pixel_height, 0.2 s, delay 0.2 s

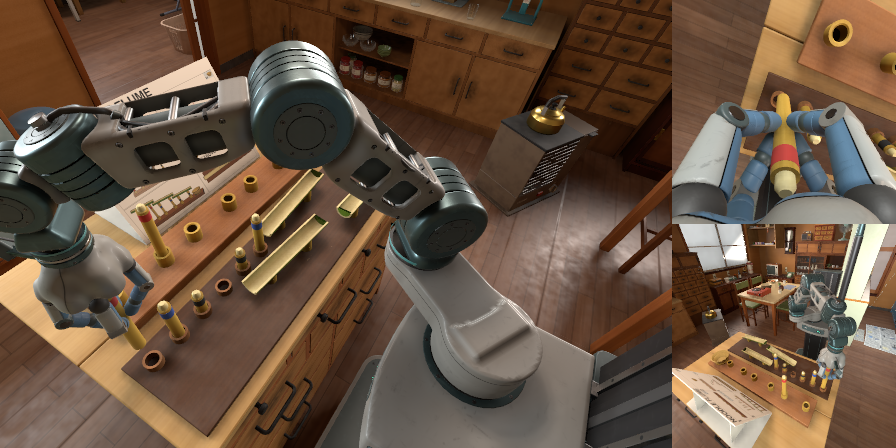R -304 519 264, -2 100 0, 81 2 59, 15, tips 0 -17 156, 17 0 156, 0 17 157, -17 0 156. Base. Camera 694, 5 74 67, 100 -6 0

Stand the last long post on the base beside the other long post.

R090268192500518500486t500517490i473500483m500472483r527500483 B500500500
